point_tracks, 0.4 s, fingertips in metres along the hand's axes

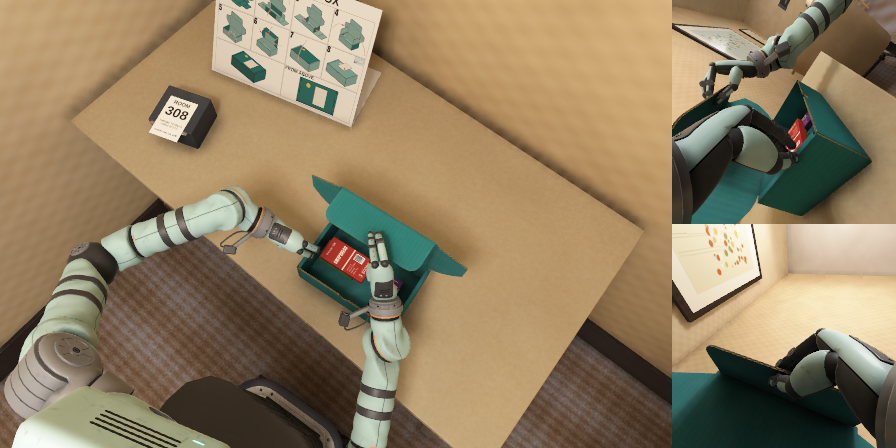R 71 26 969, -10 -88 45, 6 -46 -89, 0, tips 13 33 104, 18 42 105, 6 44 103. L -60 59 1107, 44 29 85, -80 -29 52, 3, tips 12 -33 104, 18 -48 105, 4 -48 105. Base. Camera 1144, -1 -37 -93
0: (381.6, 297.2, 0.914)
1: (371.7, 239.2, 0.978)
2: (373.0, 234.6, 0.960)
3 thumb: (0.013, 0.033, 0.104)
4 index: (0.018, 0.042, 0.105)
5 middle: (0.006, 0.044, 0.103)
10: (277.1, 235.3, 1.005)
11: (303.1, 248.7, 1.113)
12: (311.2, 252.0, 1.101)
13 thumb: (0.012, -0.033, 0.104)
14 index: (0.018, -0.048, 0.105)
15 middle: (0.004, -0.048, 0.105)
base: (0.000, 0.000, 0.000)

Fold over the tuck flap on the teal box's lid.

0: (381.2, 299.5, 0.940)
1: (372.4, 240.1, 0.994)
2: (373.1, 236.6, 0.975)
3 thumb: (0.014, 0.056, 0.093)
4 index: (0.016, 0.025, 0.096)
5 middle: (0.005, 0.036, 0.099)
10: (278.3, 236.3, 1.012)
11: (300.9, 248.8, 1.124)
12: (314.6, 254.3, 1.104)
13 thumb: (0.019, -0.016, 0.107)
